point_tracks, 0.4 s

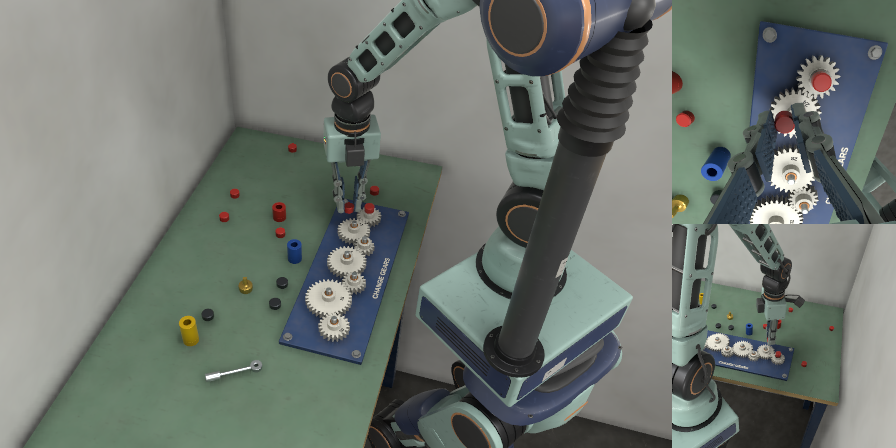R 25 -45 1339, -2 71 70, 99 -8 11, 19. Camera 992, 2 -71 -70
0: (349.9, 151.4, 1.254)
1: (338.0, 200.5, 1.336)
2: (357.7, 198.9, 1.341)

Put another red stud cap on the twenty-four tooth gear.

0: (355.8, 161.1, 1.254)
1: (348.6, 209.7, 1.337)
2: (358.5, 208.1, 1.340)
